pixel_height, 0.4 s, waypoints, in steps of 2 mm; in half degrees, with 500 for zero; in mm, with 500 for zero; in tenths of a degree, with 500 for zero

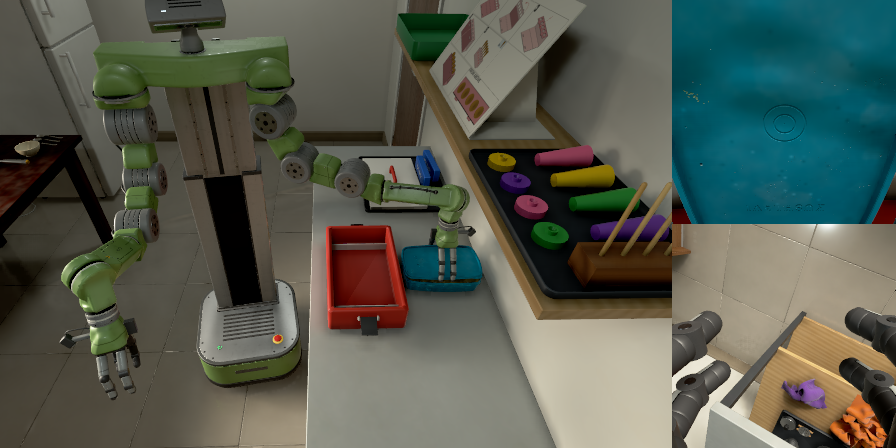R -461 846 467, 13 93 -35, -33 37 87, 76, tips 18 -46 147, 18 46 146, -18 46 146, -18 -46 146. L 364 947 944, 3 100 -4, 0 -4 -100, 126, tips 18 85 140, 18 -85 139, -18 -85 140, -18 85 139. Base. Camera 1796, 1 64 77, 100 -1 0

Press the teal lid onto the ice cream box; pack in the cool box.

R124376475500500500501t500500499i500501500m500501500r500499500 L440261424499500499500t500483507i500528509m500527509r500474509 B500500500
